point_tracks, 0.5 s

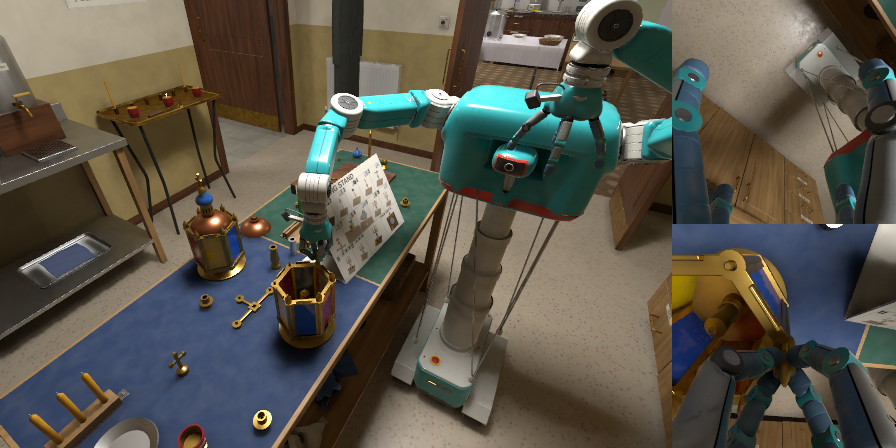R -51 85 939, 0 79 61, 94 -21 28, 9, tips 0 -12 123, 12 0 123, 0 11 123, -10 0 122. L 408 -132 649, 1 80 60, -85 -31 42, 126, tips 0 73 123, 73 0 123, 0 -73 123, -73 0 123. Base. Camera 1645, -1 -80 -60
0: (314.7, 219.0, 0.866)
1: (311.0, 255.6, 0.935)
2: (321.1, 253.1, 0.943)
3: (0.000, -0.012, 0.123)
4: (0.012, 0.000, 0.123)
5: (0.000, 0.011, 0.123)
6: (-0.010, 0.000, 0.122)
10: (579.6, 85.9, 0.577)
11: (511.1, 144.1, 0.679)
12: (598.5, 161.5, 0.618)
13: (0.000, 0.073, 0.123)
14: (0.073, 0.000, 0.123)
15: (0.000, -0.073, 0.123)
16: (-0.073, 0.000, 0.123)
base: (0.000, 0.000, 0.000)

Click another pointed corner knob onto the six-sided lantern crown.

0: (314.8, 221.7, 0.872)
1: (312.7, 257.4, 0.942)
2: (319.7, 255.7, 0.948)
3: (0.001, 0.006, 0.111)
4: (-0.014, -0.002, 0.106)
5: (0.004, -0.013, 0.107)
6: (0.010, -0.002, 0.109)
10: (579.5, 86.0, 0.577)
11: (511.1, 144.1, 0.679)
12: (598.5, 161.5, 0.618)
